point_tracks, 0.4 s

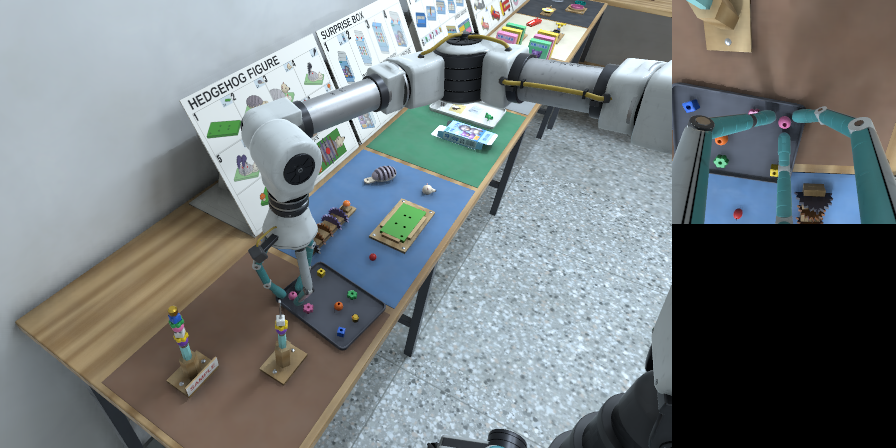R -77 123 830, -3 74 67, -50 -59 63, 23, tips 0 -18 199, 15 9 200, -16 10 200. Camera 671, 4 -74 -67
0: (289.8, 244.0, 0.749)
1: (297.4, 300.3, 0.816)
2: (286.6, 283.6, 0.843)
3: (0.000, -0.018, 0.199)
4: (0.015, 0.009, 0.200)
5: (-0.016, 0.010, 0.200)

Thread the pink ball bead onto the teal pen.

0: (289.7, 246.8, 0.754)
1: (297.0, 302.1, 0.821)
2: (286.7, 286.1, 0.848)
3: (0.000, -0.016, 0.199)
4: (0.013, 0.008, 0.200)
5: (-0.014, 0.008, 0.200)
